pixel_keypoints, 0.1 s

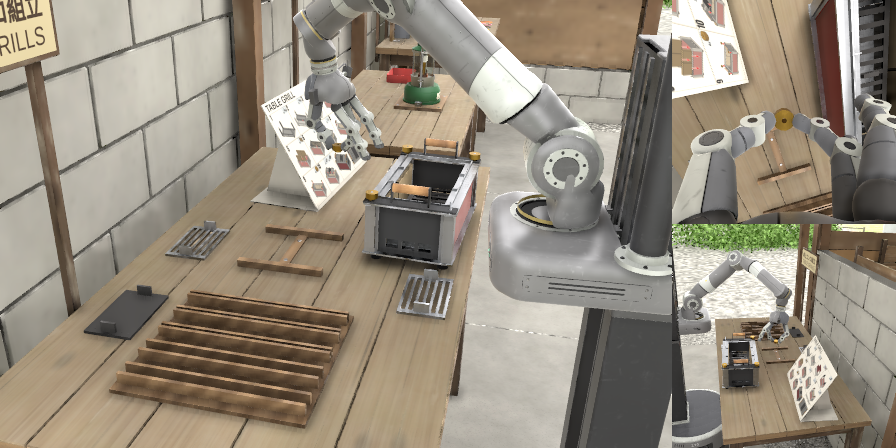R 3 -192 1658, 16 84 51, 83 17 -53, 20, tips 0 -23 174, 30 94 176, 0 20 177, -30 94 177. Base. Camera 724, 1 -91 -41

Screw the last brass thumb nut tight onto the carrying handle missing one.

R492305500496375498505377502t500510497i500497501m500482494r500497502 B442501478
